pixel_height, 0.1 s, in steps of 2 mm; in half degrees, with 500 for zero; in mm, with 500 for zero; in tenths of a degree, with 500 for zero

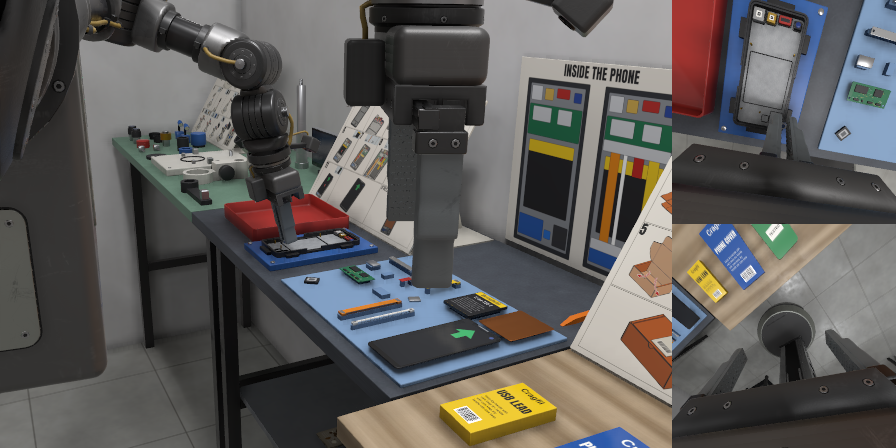R 50 127 389, 0 100 0, 4 0 -100, 110. L -78 356 1061, 19 98 10, 46 0 -89, 8. Base. Camera 1188, 0 30 95, 100 -1 0

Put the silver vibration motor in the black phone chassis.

R414228531 L279233412503500496501 B500500500
